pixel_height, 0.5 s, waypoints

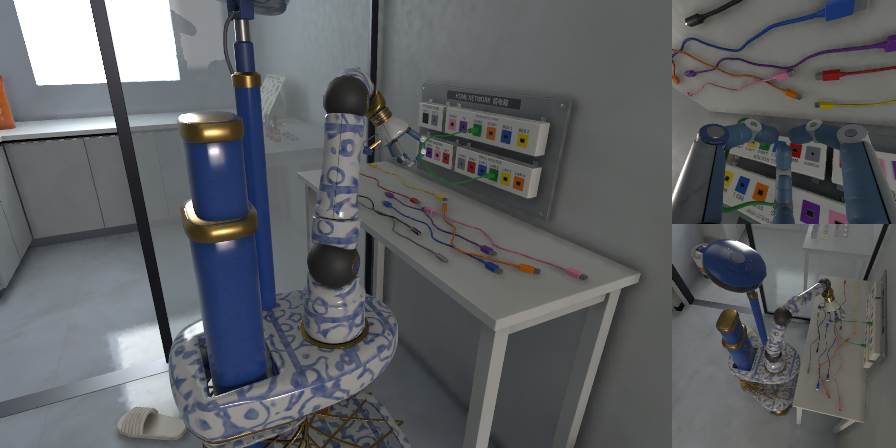R 226 304 1165, 61 78 -16, 32 -6 94, 13, tips 0 -15 132, 12 8 133, -13 7 132. Base. Camera 443, 0 39 92, 100 1 0

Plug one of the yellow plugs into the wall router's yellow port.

R424172094447445525501t500500501i500500500m499501500 B500500500
